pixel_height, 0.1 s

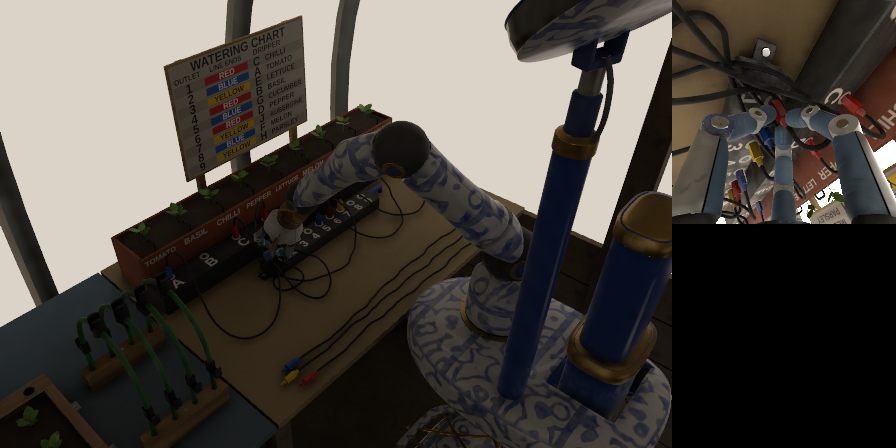R -170 963 1153, -35 84 41, -55 -54 64, 9, tips 0 -18 147, 10 5 142, -8 4 141. Base. Camera 1037, -1 62 79, 100 1 0

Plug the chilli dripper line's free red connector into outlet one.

R272248058500500499491t500501499i492497496m509496496 B500500500
